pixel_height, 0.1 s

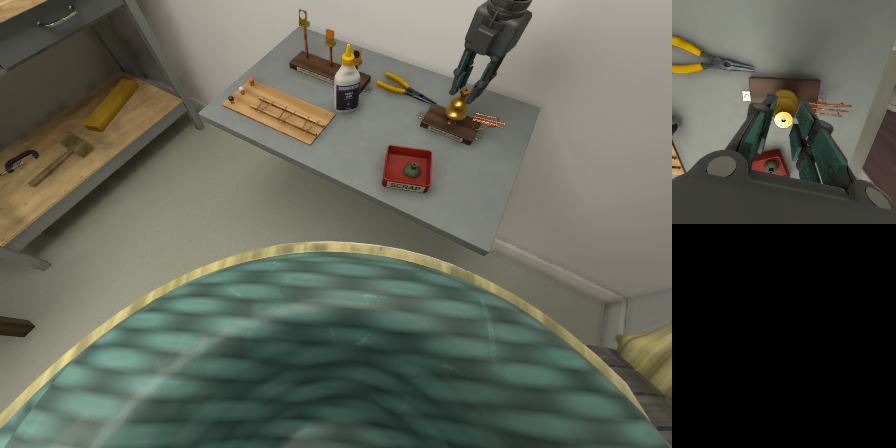R 288 394 540, -1 100 1, 71 1 -70, 29. Base. Camera 506, 0 89 46, 100 0 0

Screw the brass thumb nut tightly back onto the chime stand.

R467086111500446500500 B500500500
